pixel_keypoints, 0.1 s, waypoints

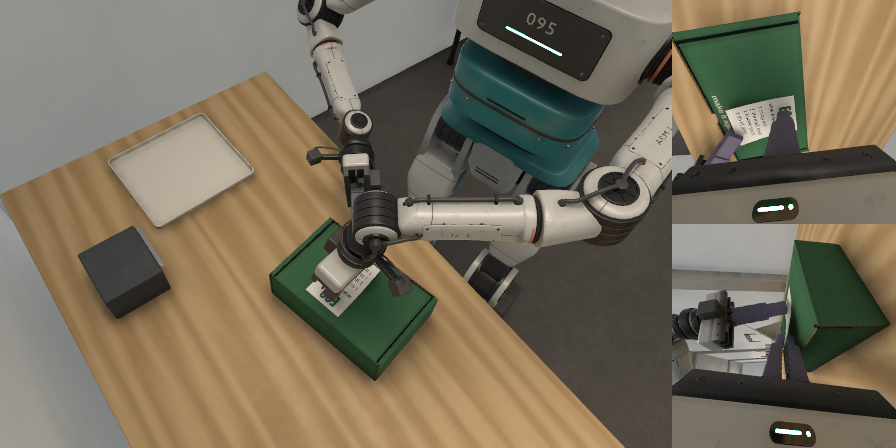R 44 48 975, 2 91 -41, 8 41 91, 7. L -6 117 934, -23 48 85, -66 57 -50, 0. Base. Camera 947, 4 -53 -85

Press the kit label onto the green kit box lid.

R526432515528512514528522519 L513557503491608501500594504 B500500500
